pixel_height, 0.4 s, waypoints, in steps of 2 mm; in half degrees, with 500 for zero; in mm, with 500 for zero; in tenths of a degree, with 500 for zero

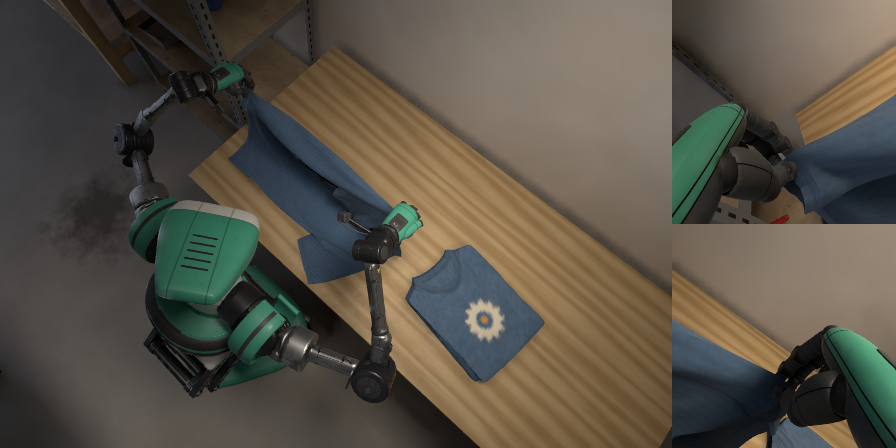R 172 999 339, 21 95 22, 64 -30 70, 0, tips 16 45 122, 20 59 126, 3 58 126, -12 51 121, -28 53 109. L -265 1002 742, 20 96 22, -64 29 -71, 0, tips 16 -44 122, 22 -60 126, 3 -57 126, -13 -50 122, -27 -52 109. Base. Camera 2077, 0 95 31, 100 0 0

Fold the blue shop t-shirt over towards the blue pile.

R402216535500500500501t505536477i500474487m501486493l500500500 L248089534t505462476i498528487m502514493r500500500l500500500
